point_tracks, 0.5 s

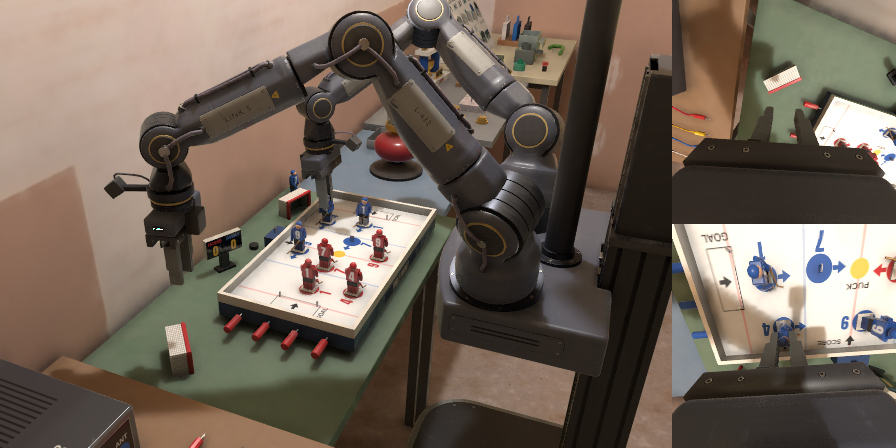R -23 -53 1478, 9 90 43, -41 43 -81, 13. L -248 75 1049, 0 88 47, 19 -47 86, 30. Base. Camera 746, 0 -88 -47
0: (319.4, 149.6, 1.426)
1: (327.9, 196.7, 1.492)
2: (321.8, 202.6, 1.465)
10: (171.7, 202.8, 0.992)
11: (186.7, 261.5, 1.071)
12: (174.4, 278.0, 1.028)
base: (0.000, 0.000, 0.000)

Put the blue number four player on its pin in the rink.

0: (319.4, 149.5, 1.426)
1: (329.5, 195.1, 1.498)
2: (320.2, 204.0, 1.458)
10: (171.5, 203.0, 0.993)
11: (186.5, 261.6, 1.072)
12: (174.2, 278.1, 1.028)
